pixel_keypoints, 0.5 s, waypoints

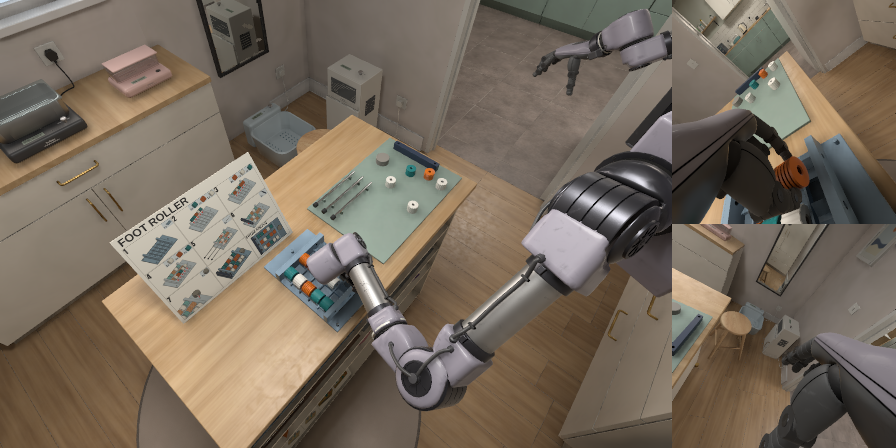R 657 -431 1092, 0 58 81, -50 -70 50, 96, tips 15 -12 123, 26 105 124, 5 106 125, -16 106 122, -40 102 103. L 37 132 1021, -6 54 84, -55 68 -48, 18, tips 15 -23 124, 22 -68 125, 5 -45 63, -12 -43 56, -28 -40 51. Base. Camera 1837, 0 -58 -81

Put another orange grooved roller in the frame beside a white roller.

R736228500731301500700272500 L510557485503588492507578485t502496500i500504499m500501503r500501502l500501502 B500500500
